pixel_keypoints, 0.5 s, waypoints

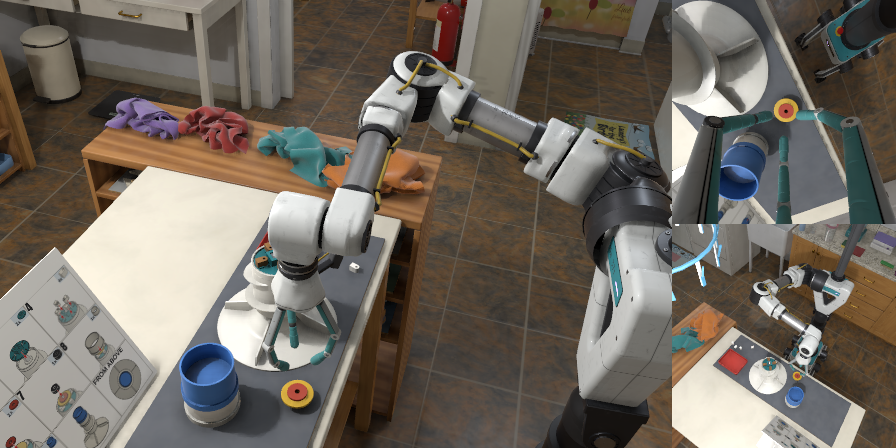R -64 222 1078, -4 77 63, 26 62 -74, 42, tips 0 -27 200, 24 14 200, -24 14 200. Base. Camera 979, 4 -77 -63

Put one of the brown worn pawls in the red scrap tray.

R448492487447564479454586497t500511498i488493498m513493498
